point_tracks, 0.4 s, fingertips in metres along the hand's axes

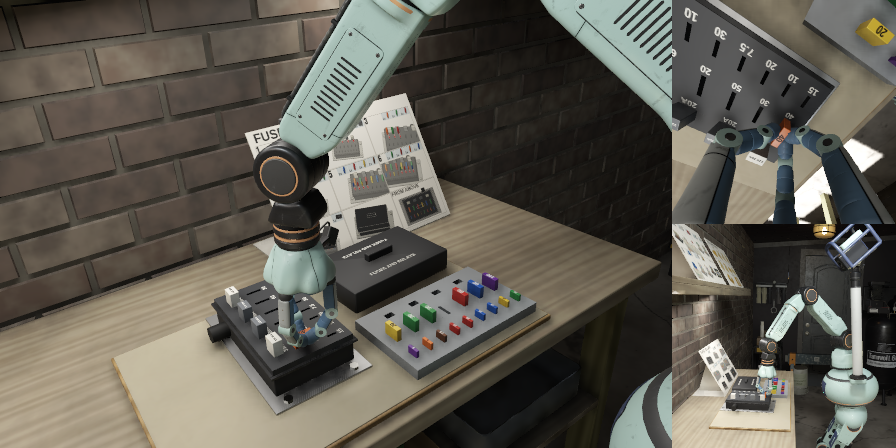R -45 156 756, 3 90 44, 55 35 -76, 3, tips 0 -12 145, 3 6 145, -7 6 144. Base. Camera 555, -6 -89 -44
0: (298.0, 259.4, 0.703)
1: (299.4, 329.0, 0.764)
2: (307.6, 337.1, 0.747)
3 thumb: (0.000, -0.012, 0.145)
4 index: (0.003, 0.006, 0.145)
5 middle: (-0.007, 0.006, 0.144)
base: (0.000, 0.000, 0.000)

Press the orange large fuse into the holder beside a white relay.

0: (297.3, 257.6, 0.702)
1: (297.4, 325.8, 0.767)
2: (309.6, 337.7, 0.742)
3 thumb: (0.000, 0.002, 0.137)
4 index: (-0.014, -0.006, 0.132)
5 middle: (0.009, -0.005, 0.132)
